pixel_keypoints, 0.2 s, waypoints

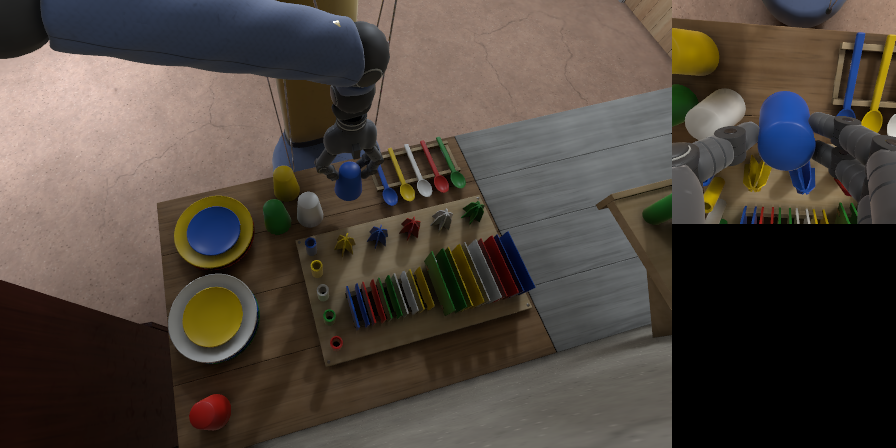R 30 -127 896, 0 40 92, 96 -24 11, 46, tips 0 -35 176, 15 33 178, -15 36 178. Base. Camera 927, 1 -39 -92

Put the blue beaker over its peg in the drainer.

R529391447514440455535433453t500509498i500495499m500491498 B500500500
